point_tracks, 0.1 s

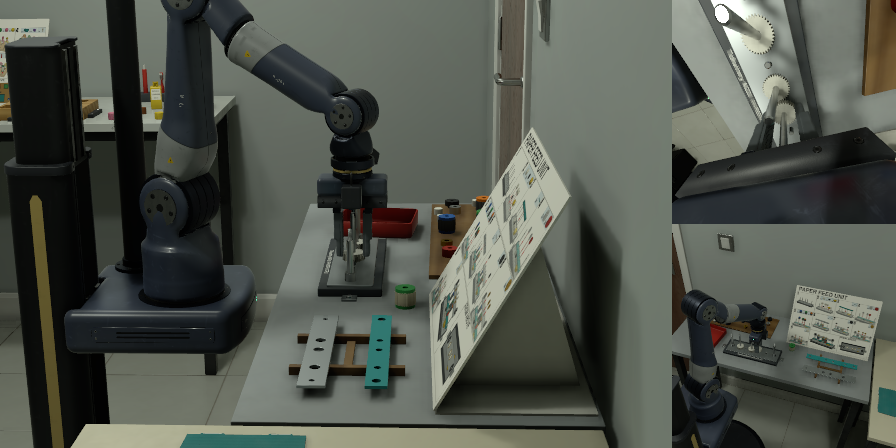R 28 39 1828, 1 96 26, 100 1 -7, 32. Base. Camera 570, -2 -96 -27
0: (351.6, 175.5, 1.796)
1: (336.5, 247.1, 1.830)
2: (368.2, 247.3, 1.826)
base: (0.000, 0.000, 0.000)

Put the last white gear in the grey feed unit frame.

0: (351.9, 181.1, 1.799)
1: (346.4, 252.6, 1.831)
2: (358.9, 252.6, 1.830)
